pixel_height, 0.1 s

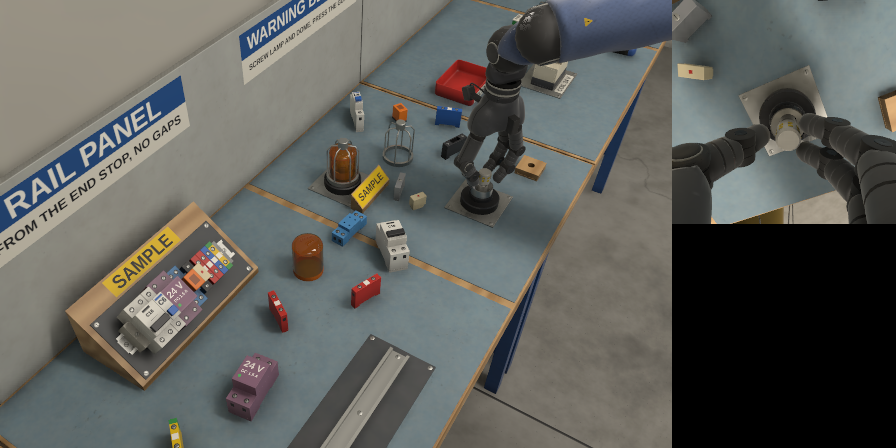R 287 822 974, -1 100 -1, 86 1 52, 27, tips 0 -25 177, 15 24 178, -15 24 178. Base. Camera 903, 0 70 71, 100 0 0

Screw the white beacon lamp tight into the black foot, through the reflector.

R484172081500452501499t500500500i500499500m500500500 B500500500
